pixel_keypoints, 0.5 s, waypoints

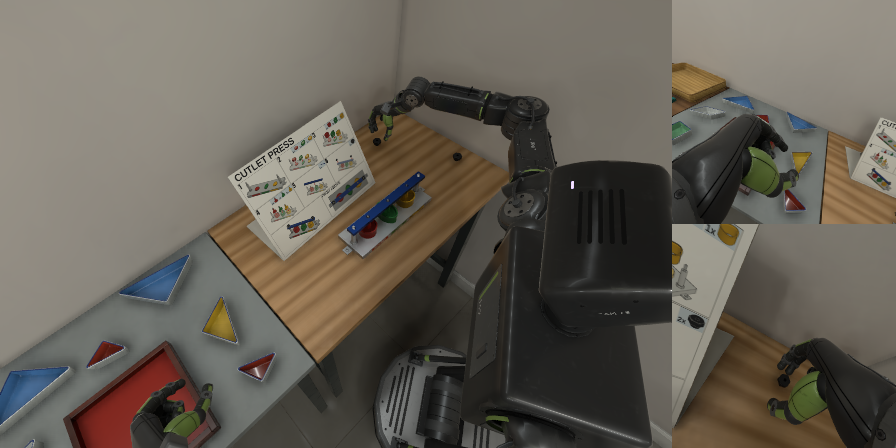R 152 -315 1163, -2 62 78, -61 -63 48, 44, tips 15 17 124, 24 76 126, 6 76 125, -10 40 66, -21 39 59. L -226 258 527, 15 -25 96, 99 9 -13, 18, tips 15 -24 124, 15 -70 126, 7 -44 74, -10 -40 66, -21 -39 59. Base. Camera 886, -6 -58 -81

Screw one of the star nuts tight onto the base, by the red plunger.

R542322579545369579536357573t500500500i500500500m500500500r500500500l500499500 L301848501366746501346741500t500499500i501500500m500500500r500500500l499500500 B500500500
